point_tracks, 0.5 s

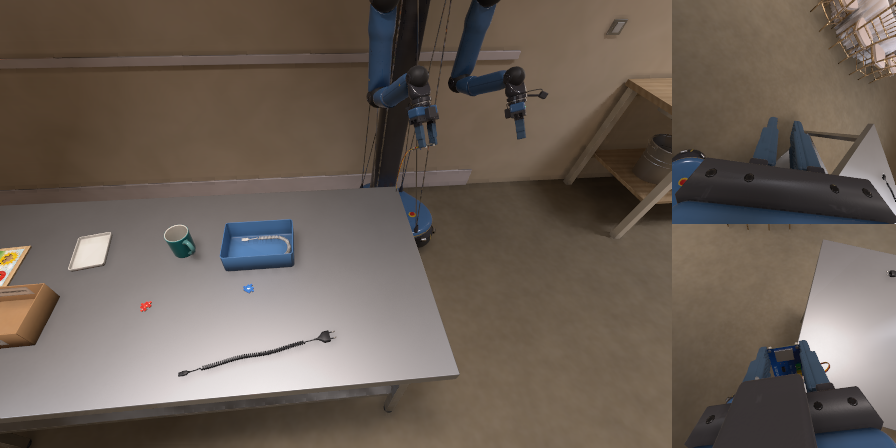R 324 -285 1141, 21 96 16, -86 26 -43, 43. L 732 -349 1276, 21 96 16, -52 25 -82, 20. Base. Camera 941, 2 -68 -74
0: (421.2, 107.4, 1.122)
1: (433.4, 140.8, 1.155)
2: (420.2, 143.5, 1.128)
10: (516.5, 103.6, 1.257)
11: (520.1, 134.8, 1.260)
12: (520.6, 134.6, 1.293)
base: (0.000, 0.000, 0.000)

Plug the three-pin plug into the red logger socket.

0: (420.8, 107.3, 1.122)
1: (432.0, 140.9, 1.153)
2: (420.8, 143.2, 1.130)
10: (516.2, 103.5, 1.257)
11: (519.8, 134.7, 1.260)
12: (520.4, 134.5, 1.292)
base: (-0.011, -0.072, 0.013)
